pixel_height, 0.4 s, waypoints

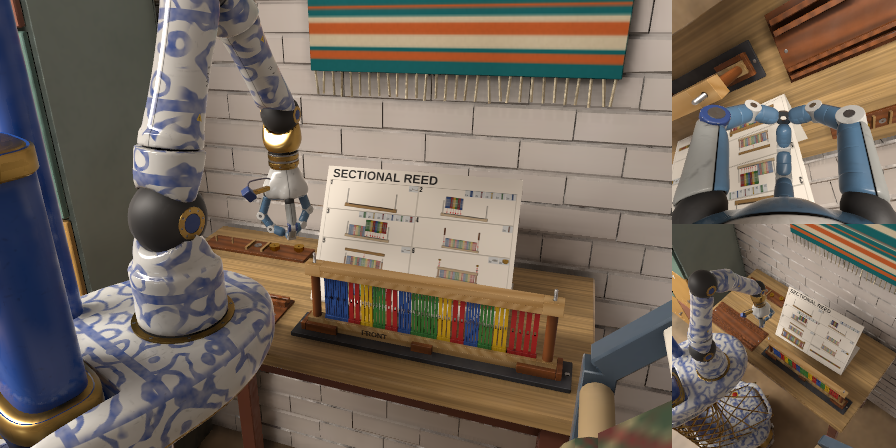R -113 490 1089, 0 100 0, -25 0 97, 13, tips 0 -15 133, 13 7 133, -13 7 133. Base. Camera 664, -1 39 92, 100 3 0

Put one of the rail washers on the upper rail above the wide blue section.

R305236202499512500487t500504498i494497496m505497497 B500500500
